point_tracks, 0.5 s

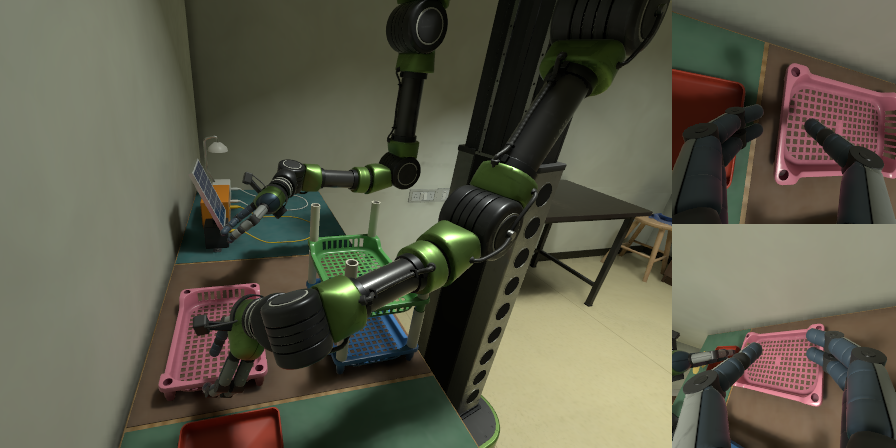R -232 22 756, -64 67 -37, -48 2 88, 48, tips 0 -33 145, 12 32 147, -12 32 147. L -195 234 549, -58 70 42, -26 -65 71, 45, tips 0 31 145, 12 -31 146, -12 -31 146. Base. Camera 538, 7 -90 -42
0: (269.8, 198.5, 0.801)
1: (235.1, 233.0, 0.726)
2: (228.7, 232.9, 0.786)
3: (0.000, -0.033, 0.145)
4: (0.012, 0.032, 0.147)
5: (-0.012, 0.032, 0.147)
10: (250.6, 324.2, 0.499)
11: (215.5, 348.0, 0.573)
12: (215.9, 385.9, 0.526)
13: (0.000, 0.031, 0.145)
14: (0.012, -0.031, 0.146)
15: (-0.012, -0.031, 0.146)
base: (0.000, 0.000, 0.000)

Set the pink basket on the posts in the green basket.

0: (249.9, 231.1, 0.824)
1: (220.1, 274.7, 0.771)
2: (221.9, 271.2, 0.837)
10: (247.9, 327.7, 0.518)
11: (215.8, 355.1, 0.588)
12: (214.0, 391.2, 0.537)
13: (0.000, 0.032, 0.145)
14: (0.012, -0.030, 0.146)
15: (-0.012, -0.030, 0.146)
